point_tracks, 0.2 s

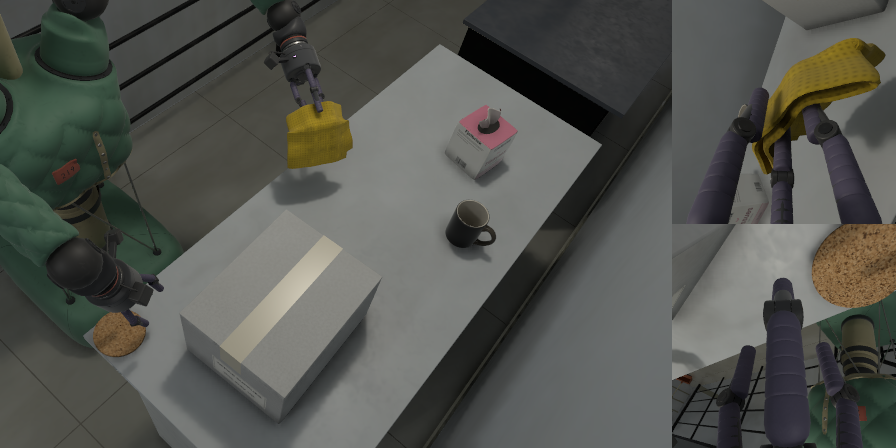R -365 147 1073, 9 36 93, -73 66 -18, 67. L -43 -249 1262, 31 93 -18, -92 35 19, 31. Camera 1124, 14 -55 -83
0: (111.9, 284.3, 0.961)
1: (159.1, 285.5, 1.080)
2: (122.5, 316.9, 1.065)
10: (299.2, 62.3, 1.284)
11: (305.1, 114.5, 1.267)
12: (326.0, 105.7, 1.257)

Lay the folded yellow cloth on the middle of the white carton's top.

0: (111.9, 284.1, 0.961)
1: (159.1, 285.4, 1.080)
2: (122.5, 316.8, 1.065)
10: (301.1, 56.8, 1.213)
11: (310.0, 109.5, 1.191)
12: (318.8, 106.3, 1.187)
